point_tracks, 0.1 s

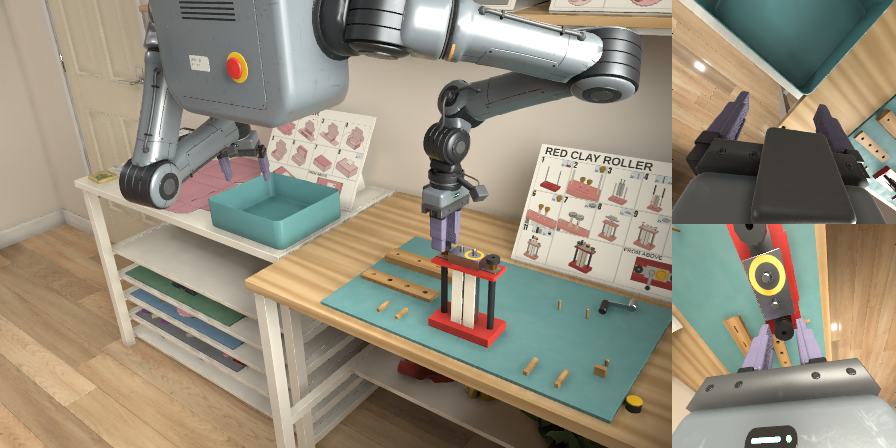R 223 34 1250, 6 90 42, -71 34 -62, 34. L -233 -130 1612, 13 76 64, 98 1 -21, 94. Base. Camera 783, -7 -90 -43
0: (445.0, 185.1, 1.199)
1: (451.9, 235.1, 1.267)
2: (436.1, 244.6, 1.234)
10: (235.8, 134.9, 1.535)
11: (267.2, 173.4, 1.600)
12: (226.2, 173.8, 1.624)
base: (0.000, 0.000, 0.000)

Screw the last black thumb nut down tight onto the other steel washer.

0: (444.7, 185.0, 1.200)
1: (445.8, 234.0, 1.274)
2: (442.2, 245.7, 1.227)
10: (235.7, 135.0, 1.535)
11: (267.2, 173.4, 1.600)
12: (226.2, 173.9, 1.624)
